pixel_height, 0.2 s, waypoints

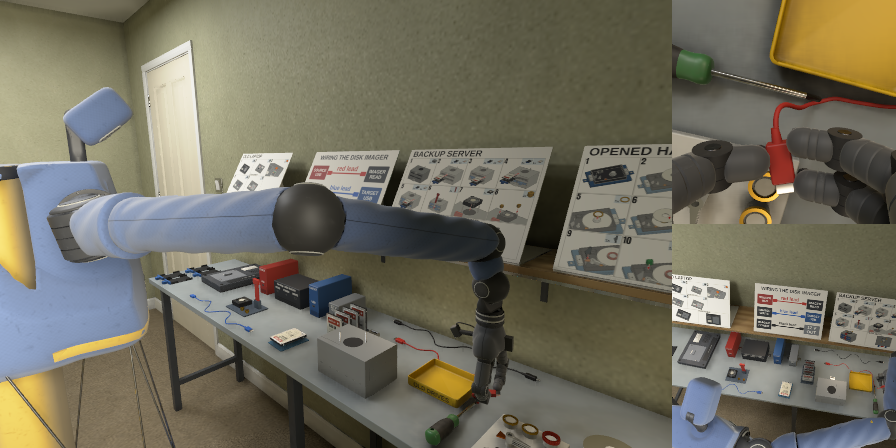R 337 562 821, 3 100 2, 58 -3 81, 13, tips 0 -21 158, 15 11 161, -15 18 159. Base. Camera 621, 0 18 98, 100 3 0

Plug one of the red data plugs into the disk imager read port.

R487375100502510501487t500508496i500490495m500496499 B500500500
